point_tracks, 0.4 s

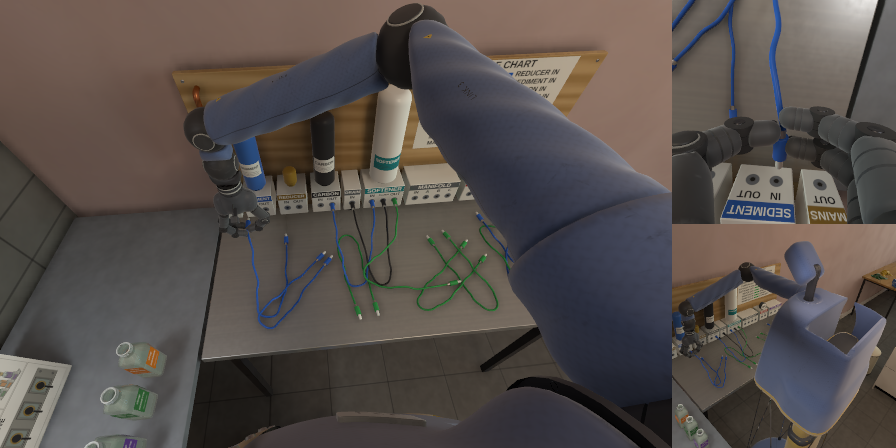R -268 20 921, 0 61 79, -99 11 -8, 0, tips 0 -15 159, 15 5 160, -15 12 160. Base. Head -9 51. Camera 885, 0 -62 -78
0: (235.9, 203.2, 0.826)
1: (249.6, 229.1, 0.922)
2: (242.7, 229.9, 0.920)
3: (0.000, -0.015, 0.159)
4: (0.015, 0.005, 0.160)
5: (-0.015, 0.012, 0.160)
base: (0.000, 0.000, 0.000)
head: (-0.157, 0.891)

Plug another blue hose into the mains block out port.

0: (215.3, 204.9, 0.884)
1: (230.3, 227.9, 0.983)
2: (224.0, 228.4, 0.981)
3: (0.000, 0.005, 0.146)
4: (0.015, -0.010, 0.150)
5: (-0.015, -0.006, 0.150)
base: (0.000, 0.000, -0.001)
head: (-0.156, 0.891)
